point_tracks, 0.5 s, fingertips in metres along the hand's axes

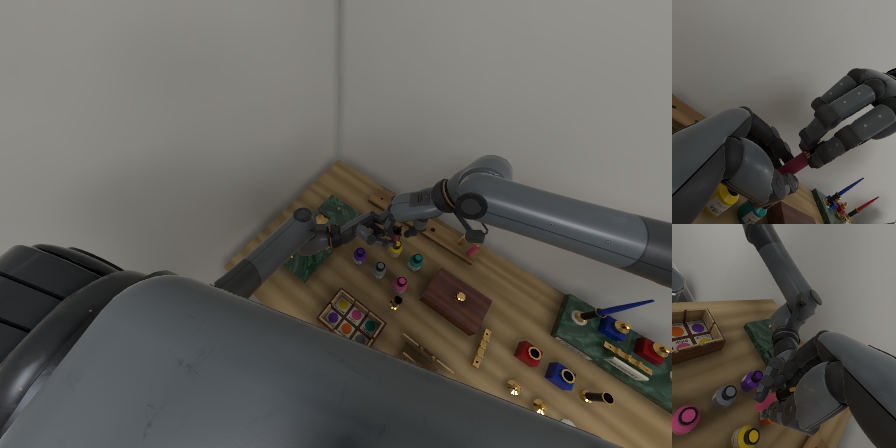R 151 18 610, 2 49 87, -98 -17 12, 19, tips 17 29 124, 25 64 125, 6 65 124, -13 40 67. L 145 36 655, 86 44 -24, -50 76 -42, 8, tips 17 -34 123, 25 -59 124, 6 -58 124, -14 -43 56. Base. Head 20 60. Camera 729, 0 -50 -87
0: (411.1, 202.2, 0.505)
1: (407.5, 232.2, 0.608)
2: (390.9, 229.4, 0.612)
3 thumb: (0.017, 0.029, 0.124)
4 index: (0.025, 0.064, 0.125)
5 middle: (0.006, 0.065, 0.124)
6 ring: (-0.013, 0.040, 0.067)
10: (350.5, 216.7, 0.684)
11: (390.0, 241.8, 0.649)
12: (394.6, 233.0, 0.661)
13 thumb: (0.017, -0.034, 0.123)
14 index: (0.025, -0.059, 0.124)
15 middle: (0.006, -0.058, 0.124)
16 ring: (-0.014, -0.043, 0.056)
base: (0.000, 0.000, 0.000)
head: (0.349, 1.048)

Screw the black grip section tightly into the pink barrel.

0: (411.1, 201.3, 0.504)
1: (404.9, 226.6, 0.613)
2: (391.9, 234.5, 0.603)
3 thumb: (0.017, 0.030, 0.124)
4 index: (0.025, 0.065, 0.125)
5 middle: (0.006, 0.064, 0.124)
6 ring: (-0.013, 0.040, 0.066)
10: (350.5, 216.7, 0.684)
11: (390.6, 240.4, 0.651)
12: (393.9, 234.3, 0.659)
13 thumb: (0.019, -0.052, 0.117)
14 index: (0.024, -0.047, 0.119)
15 middle: (0.006, -0.051, 0.120)
16 ring: (-0.013, -0.043, 0.056)
head: (0.347, 1.046)
